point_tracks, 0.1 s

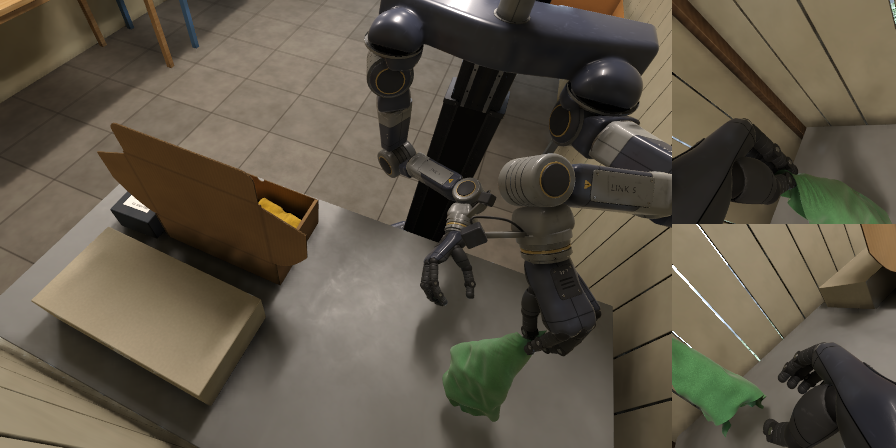R 248 148 770, 22 94 -25, -97 18 -17, 46, tips 15 16 124, 21 77 125, 4 78 125, -12 78 122, -27 80 109. L 285 173 537, 3 74 67, -32 -63 71, 0, tips 15 -42 125, 22 -51 126, 3 -45 124, -12 -47 122, -28 -49 109. Base. Camera 1642, 4 -59 -81
0: (437.7, 239.3, 0.800)
1: (468.9, 291.0, 0.776)
2: (439.9, 297.9, 0.764)
3: (0.015, 0.016, 0.124)
4: (0.021, 0.077, 0.125)
5: (0.004, 0.078, 0.125)
6: (-0.012, 0.078, 0.122)
7: (-0.027, 0.080, 0.109)
10: (564.2, 291.5, 0.456)
11: (527.4, 336.6, 0.544)
12: (537.0, 348.5, 0.530)
13: (0.015, -0.042, 0.125)
14: (0.022, -0.051, 0.126)
15: (0.003, -0.045, 0.124)
16: (-0.012, -0.047, 0.122)
17: (-0.028, -0.049, 0.109)
base: (0.000, 0.000, 0.000)

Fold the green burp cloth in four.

0: (437.7, 239.2, 0.800)
1: (469.0, 291.0, 0.776)
2: (439.8, 297.9, 0.764)
7: (-0.027, 0.079, 0.109)
10: (564.2, 291.5, 0.456)
11: (527.3, 336.6, 0.544)
12: (536.9, 348.5, 0.529)
13: (0.020, -0.079, 0.104)
14: (0.018, -0.028, 0.115)
15: (0.005, -0.037, 0.120)
17: (-0.028, -0.050, 0.109)
